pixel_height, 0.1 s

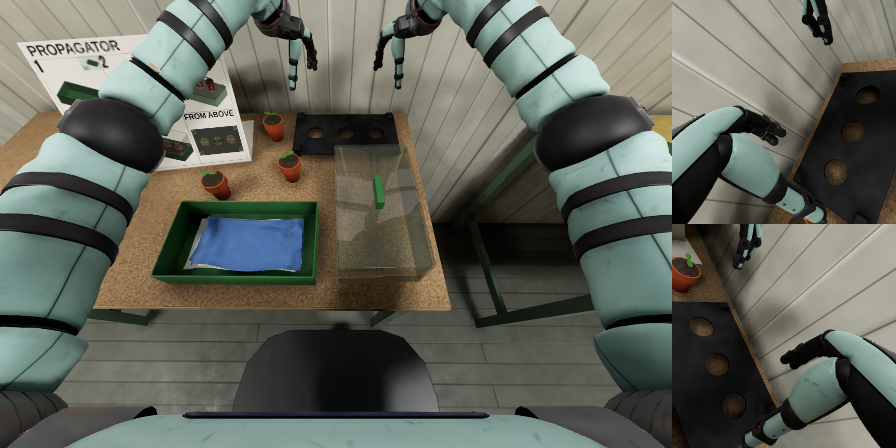R 116 274 543, 0 100 0, -43 0 90, 76, tips 12 -6 105, 17 81 107, 3 85 105. L -74 275 540, 0 100 0, -43 0 -90, 78, tips 13 6 105, 18 -85 105, 3 -85 105. Base. Head 0 50. Camera 495, 0 87 49, 100 0 0

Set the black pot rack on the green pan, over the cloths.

R385086193500510500501t501500500i500503499m500500500 L305086192500489500499t500500500i500500501m500500500 B500500500
